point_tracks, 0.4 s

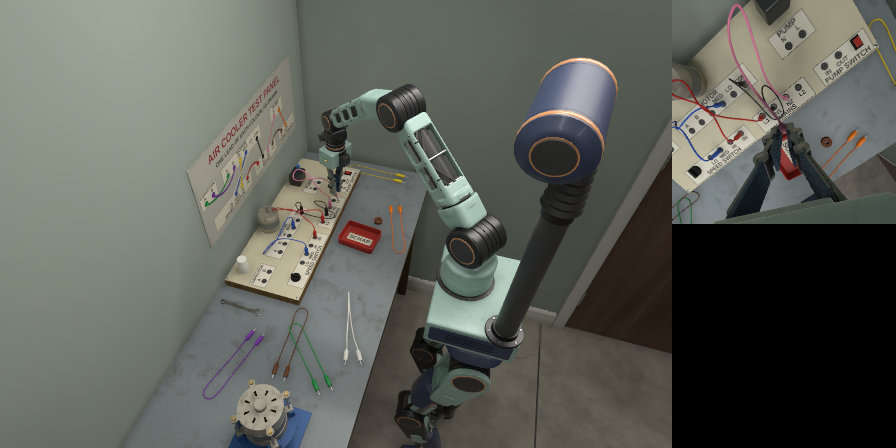R -2 -125 1623, 0 68 73, 67 -54 50, 11. Base. Camera 1245, -2 -69 -72
0: (334.4, 160.0, 1.535)
1: (331.3, 189.2, 1.615)
2: (337.3, 184.8, 1.630)
base: (0.000, 0.000, 0.000)

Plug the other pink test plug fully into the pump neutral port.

0: (332.9, 153.1, 1.581)
1: (323.3, 175.1, 1.676)
2: (327.0, 172.3, 1.686)
